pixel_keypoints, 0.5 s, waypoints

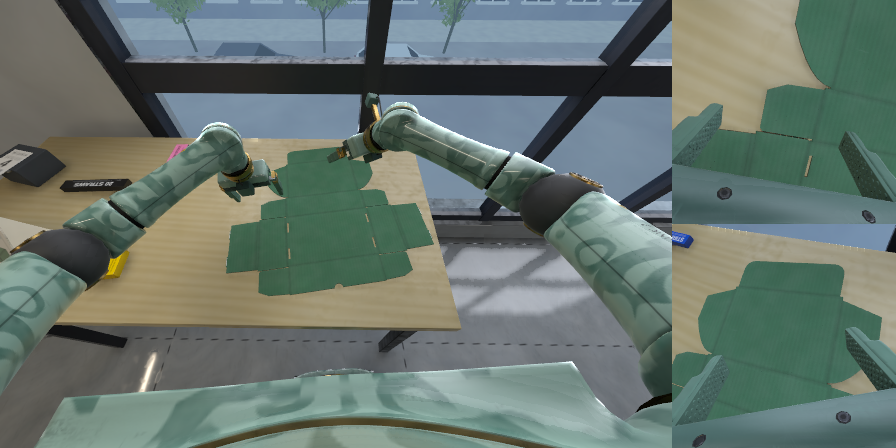R 36 -200 663, -44 -3 90, 83 -40 39, 110. L -215 -84 662, 4 32 95, 99 -17 1, 110. Base. Camera 1365, 0 -57 -82

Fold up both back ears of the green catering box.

R564397554528436576569432529 L404419500 B500500500
